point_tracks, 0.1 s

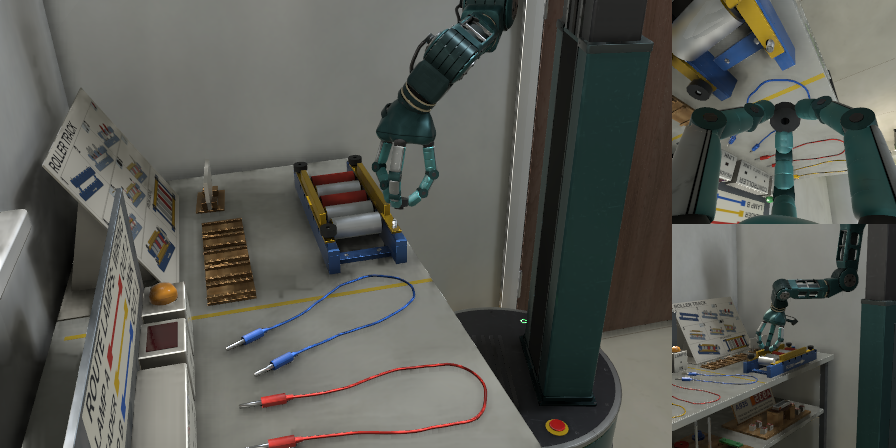R 105 -45 1094, -9 97 22, 67 22 -71, 24, tips 0 -19 152, 18 11 152, -17 10 152. Base. Camera 603, -5 -89 -46
0: (406.2, 123.7, 1.067)
1: (388.8, 193.6, 1.109)
2: (408.2, 198.7, 1.078)
3: (0.000, -0.019, 0.152)
4: (0.018, 0.011, 0.152)
5: (-0.017, 0.010, 0.152)
base: (0.000, 0.000, 0.000)

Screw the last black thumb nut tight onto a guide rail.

0: (397.5, 128.3, 1.079)
1: (387.3, 195.5, 1.131)
2: (402.7, 198.5, 1.118)
3: (0.000, -0.009, 0.147)
4: (0.005, 0.003, 0.145)
5: (-0.004, 0.001, 0.145)
